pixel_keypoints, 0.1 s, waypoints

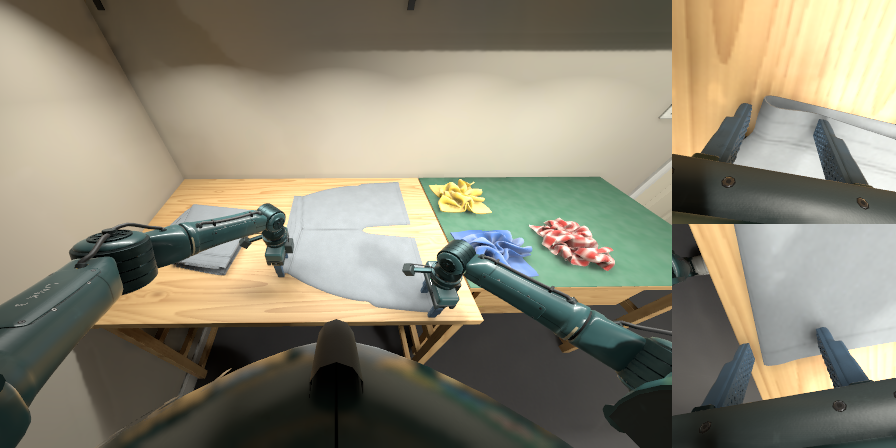R 261 219 641, 0 70 71, 0 -71 70, 62. L -172 131 736, -1 71 71, 0 -71 71, 63. Base. Head 0 45. Camera 1410, 0 -71 -71

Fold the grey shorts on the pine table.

R604583510 L440525507448547501445575511 B500500500 E504499
